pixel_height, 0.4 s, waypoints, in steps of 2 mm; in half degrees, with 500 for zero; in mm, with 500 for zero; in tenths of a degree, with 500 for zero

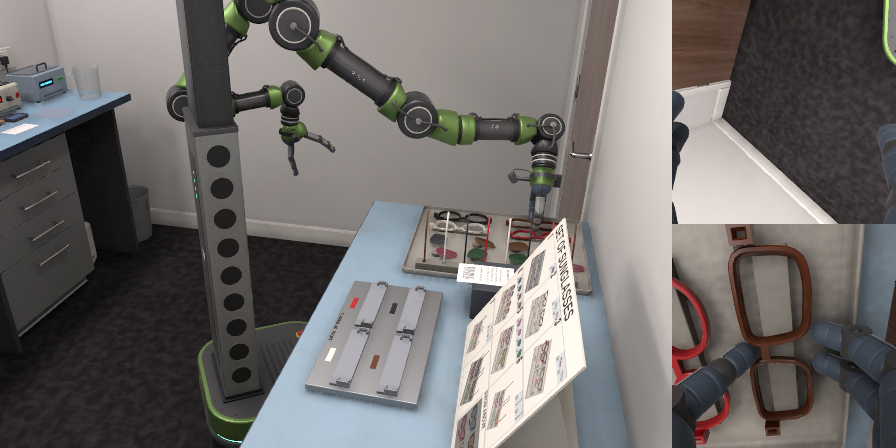R 517 728 1471, 0 100 0, 26 0 96, 38, tips 0 -28 145, 12 27 147, -12 27 147. L -90 734 1974, 54 84 1, -84 53 -8, 126, tips 0 75 145, 12 -74 147, -12 -74 147. Base. Camera 1652, -1 44 90, 100 2 0

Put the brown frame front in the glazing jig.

R535220462500500500491t500505500i500495500m500495500 L312159459500500500500 B500501501
